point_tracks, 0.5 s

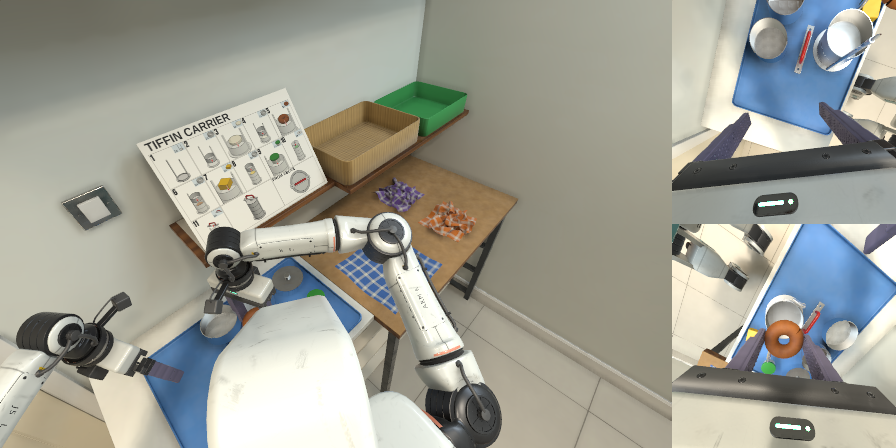R -188 230 733, 5 72 69, -93 -21 30, 68. L -412 318 688, 11 57 81, 95 19 -26, 128. Base. Camera 900, -5 -73 -69
0: (243.4, 290.7, 0.651)
1: (272.5, 325.3, 0.720)
2: (240.8, 313.9, 0.747)
10: (113.3, 352.7, 0.590)
11: (177.6, 375.5, 0.668)
12: (125.5, 355.1, 0.707)
base: (0.000, 0.000, 0.000)

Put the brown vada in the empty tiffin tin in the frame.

0: (252.1, 313.5, 0.711)
1: (277.9, 343.3, 0.781)
2: (249.0, 332.2, 0.807)
10: (113.4, 352.5, 0.590)
11: (177.8, 375.3, 0.668)
12: (125.6, 355.0, 0.707)
